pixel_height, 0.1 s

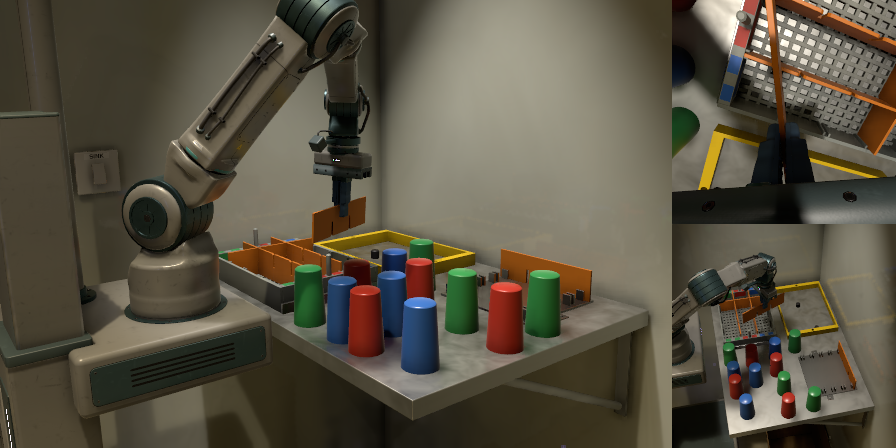R 3 255 1317, -6 100 2, -86 -6 50, 3. Base. Camera 413, -1 21 98, 100 3 0

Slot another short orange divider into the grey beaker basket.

R316210157500519501497 B500500500
